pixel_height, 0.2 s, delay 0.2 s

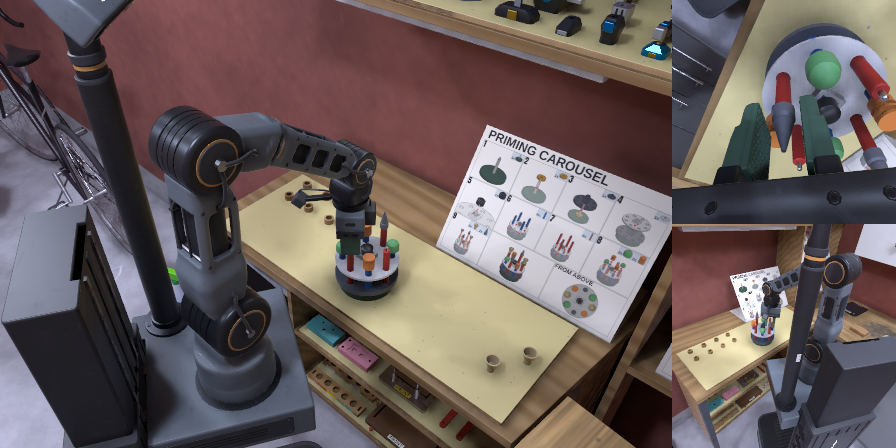R 16 765 862, 0 100 0, 3 0 100, 27. Base. Camera 922, -1 64 77, 100 2 0

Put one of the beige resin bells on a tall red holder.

R362228207500500500519
